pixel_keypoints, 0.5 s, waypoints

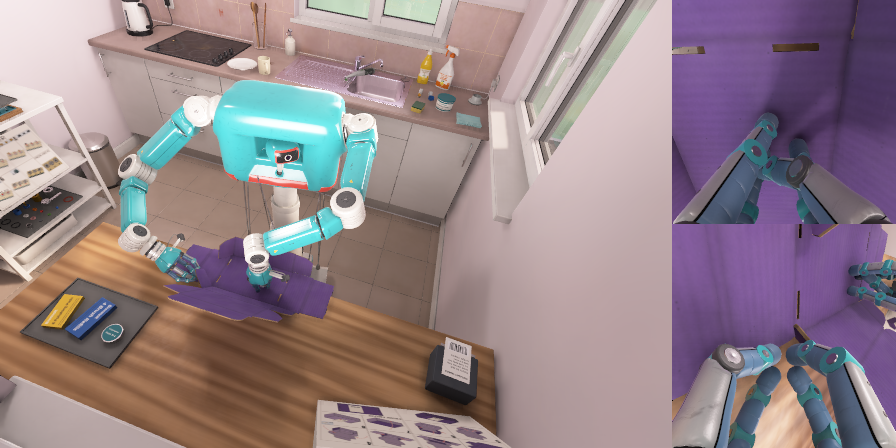R -470 170 1089, 70 60 39, 30 25 -92, 12, tips 0 -13 123, 12 0 123, 0 13 123, -13 0 123. L -247 211 1097, -9 65 75, 45 70 -55, 0, tips 0 -21 110, 16 0 131, 0 -26 131, -15 0 130. Base. Camera 1840, 10 -69 -72

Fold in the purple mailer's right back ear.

R347532515376563518375569510t500500500i507500502m500500500r500500500 L423566509428598510426590510t500499500i503500501m500509498r482500500 B500500500
